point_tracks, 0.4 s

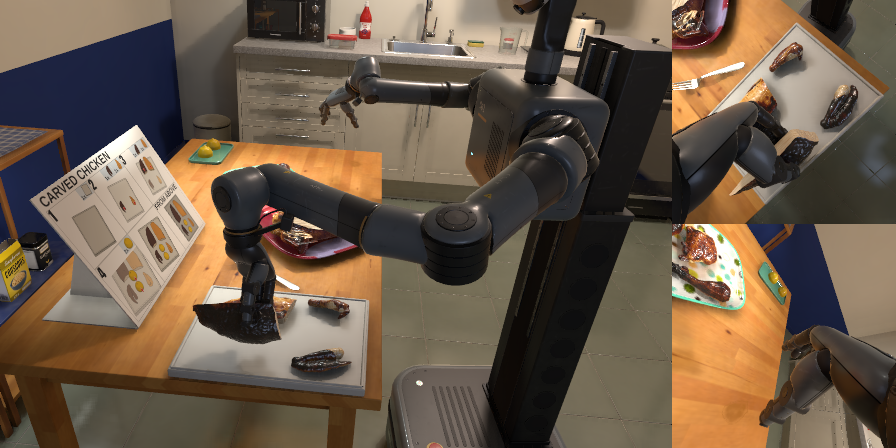R 13 -334 1644, 12 62 77, -92 -22 32, 95, tips 17 -9 123, 29 103 125, 6 103 125, -18 102 121. L -142 163 872, -11 97 -21, -19 -23 -95, 30, tips 17 -18 124, 25 -62 126, 6 -66 123, -14 -60 122. Base. Camera 1411, 5 -88 -48
0: (334.5, 90.4, 1.551)
1: (355.3, 123.5, 1.626)
2: (322.8, 118.0, 1.662)
3: (0.017, -0.009, 0.123)
4: (0.029, 0.103, 0.125)
5: (0.006, 0.103, 0.125)
6: (-0.018, 0.102, 0.121)
10: (262.4, 248.8, 0.897)
11: (247.6, 316.1, 0.848)
12: (257.6, 317.6, 0.895)
13: (0.017, -0.018, 0.124)
14: (0.025, -0.062, 0.126)
15: (0.006, -0.066, 0.123)
16: (-0.014, -0.060, 0.122)
base: (0.000, 0.000, 0.000)

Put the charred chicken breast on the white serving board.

0: (334.5, 90.4, 1.551)
1: (355.4, 123.5, 1.626)
2: (322.8, 118.0, 1.663)
5: (0.006, 0.102, 0.125)
10: (263.1, 264.3, 0.906)
11: (248.9, 331.5, 0.861)
12: (256.1, 332.5, 0.894)
13: (0.021, -0.042, 0.119)
14: (0.023, -0.041, 0.118)
16: (-0.014, -0.058, 0.121)
